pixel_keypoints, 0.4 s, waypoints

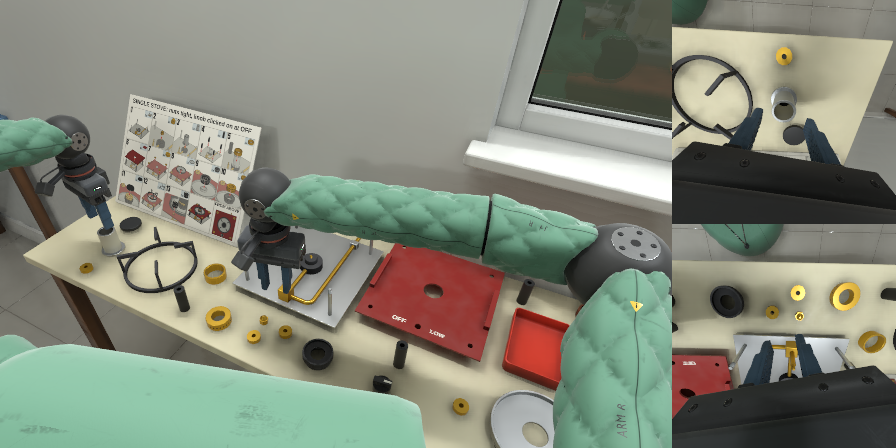R -115 115 825, -1 78 63, -98 -14 16, 32. L -551 -15 1001, -1 78 63, -80 -38 45, 58. Base. Camera 731, 2 -78 -63

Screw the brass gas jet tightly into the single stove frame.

R417531525436602524411596523 L246424500 B500500500
